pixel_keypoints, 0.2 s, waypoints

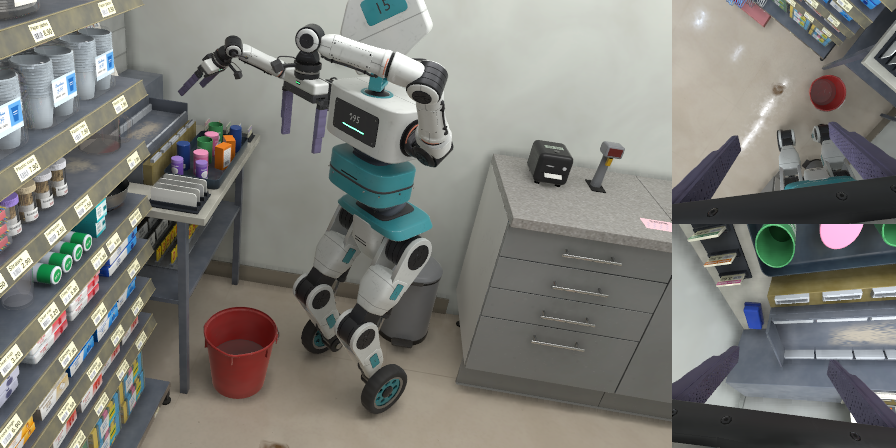R -552 -526 2253, -70 44 56, -39 42 -82, 128. L -93 -224 1534, -12 86 49, -62 -45 64, 128. Base. Camera 952, 12 -86 -49

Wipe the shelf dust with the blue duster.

R375264511365287503348296518 B500500500
